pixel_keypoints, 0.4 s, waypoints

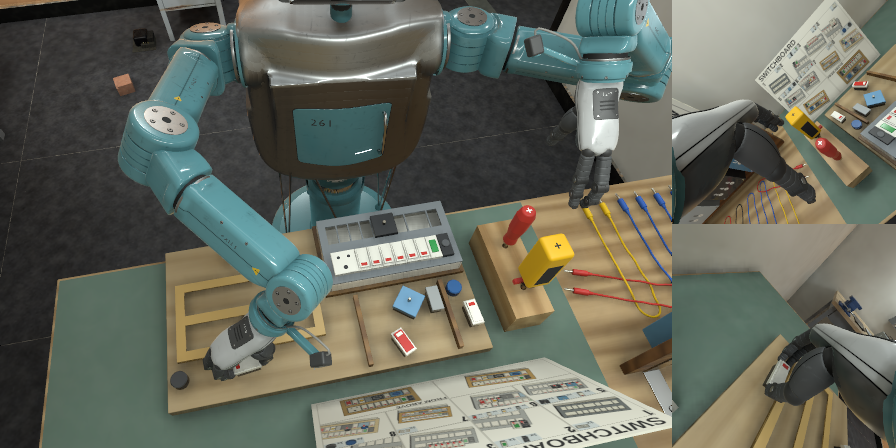R -141 222 756, 0 52 86, -95 27 -17, 39, tips 16 21 124, 21 74 125, 4 74 125. L 346 -83 723, 0 52 86, -9 -85 51, 96, tips 15 12 123, 21 -106 124, 4 -106 125. Camera 854, 0 -52 -86

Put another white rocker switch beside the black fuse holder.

R445597496463631498440655493t500513498i501492499m500495499 L765332500
